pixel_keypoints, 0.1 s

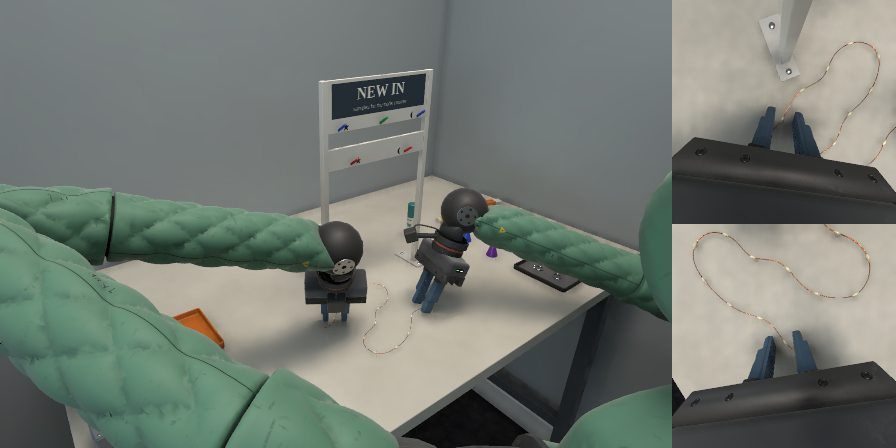R 179 162 941, -33 90 29, -35 -40 84, 25. L -2 179 906, -2 67 74, 100 -2 4, 25. Camera 570, 0 -90 -43

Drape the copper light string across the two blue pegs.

R608540501588620512583612490 L499582501503634501493634502
